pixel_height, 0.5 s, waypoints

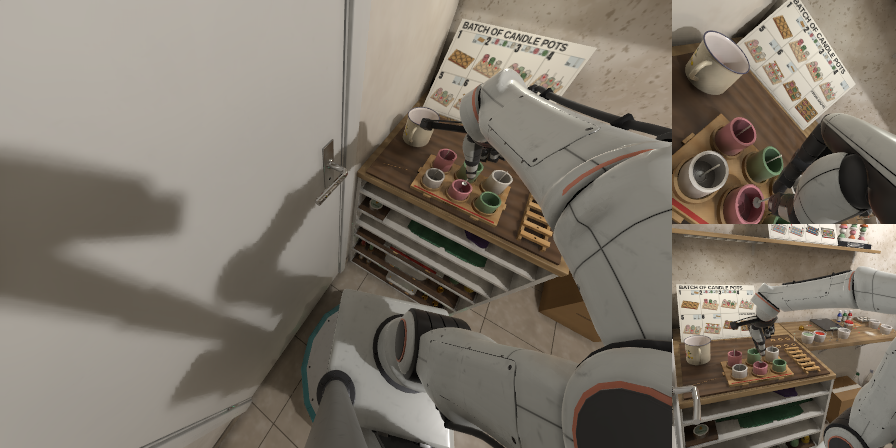R 377 450 445, 26 96 -7, 56 -9 82, 0, tips 21 55 177, 24 75 179, 9 62 103, -14 57 91, -30 55 83. Camera 578, 0 86 51, 100 0 0

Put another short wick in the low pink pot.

R465177096500500500501t500503499i500497499m500500500r500500500l500500500
